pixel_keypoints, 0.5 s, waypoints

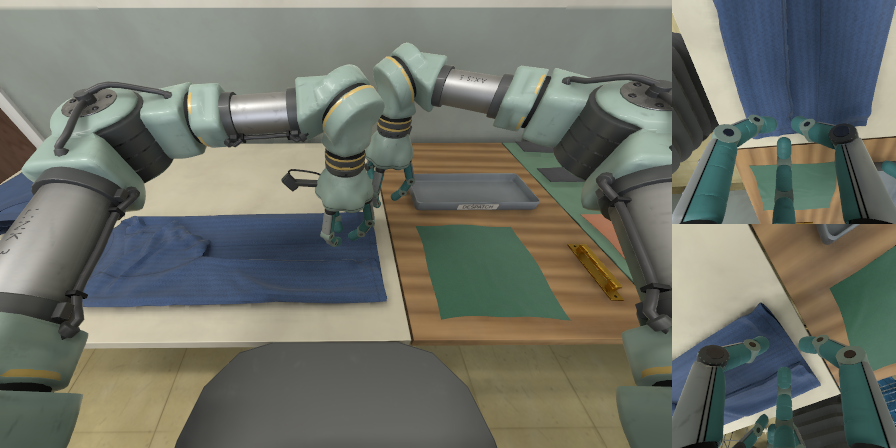R 104 -66 581, 0 70 71, 50 62 -61, 40, tips 0 -28 147, 24 14 146, -24 14 146. L 13 18 498, 0 70 71, -42 -65 64, 21, tips 0 18 147, 15 -9 146, -16 -9 147. Base. Head 0 45. Camera 1286, 0 -70 -71

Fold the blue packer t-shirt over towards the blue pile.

R529413609518463595533487592t500496500i503502500m496502500 L539509517523553528542590499t500513500i512493500m489493500 B500500500 E499500
